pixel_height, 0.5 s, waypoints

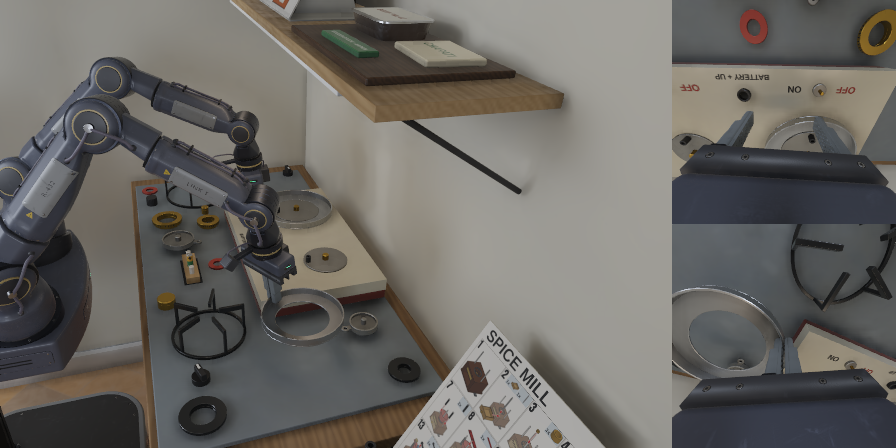R -98 711 934, 10 99 11, -76 1 65, 3. L -178 691 1281, 11 99 4, -26 -1 96, 86. Base. Camera 827, 2 50 87, 100 -4 0

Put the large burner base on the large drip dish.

R287254138500500500498 L231209128503423494510
